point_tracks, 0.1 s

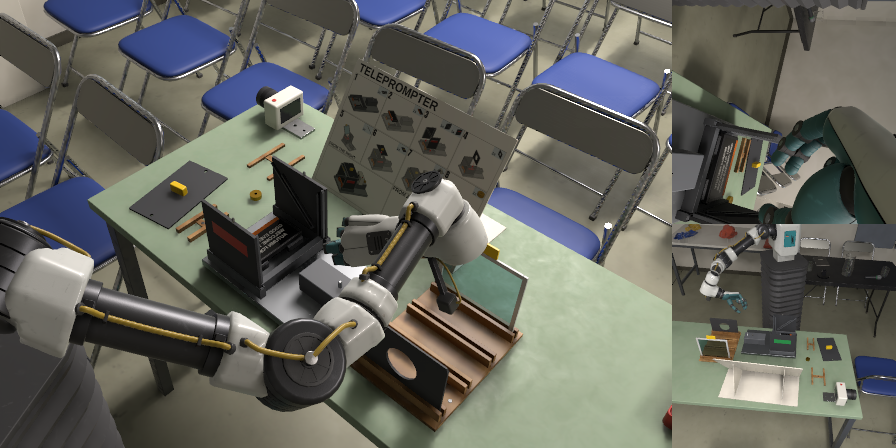R 31 37 1144, -20 -5 98, -97 18 -19, 34, tips 15 22 125, 24 71 126, 6 71 125, -10 41 66, -22 39 59. Base. Camera 1067, 0 -72 -69
0: (372.1, 252.0, 1.026)
1: (369.4, 242.6, 1.149)
2: (337.7, 248.6, 1.138)
3: (0.015, 0.022, 0.125)
4: (0.024, 0.071, 0.126)
5: (0.006, 0.071, 0.125)
6: (-0.010, 0.041, 0.066)
7: (-0.022, 0.039, 0.059)
base: (0.000, 0.000, 0.000)

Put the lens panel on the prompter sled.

0: (372.0, 252.2, 1.026)
1: (369.2, 242.8, 1.148)
2: (337.7, 248.8, 1.138)
4: (0.023, 0.071, 0.126)
7: (-0.021, 0.039, 0.059)
base: (0.002, 0.018, -0.066)
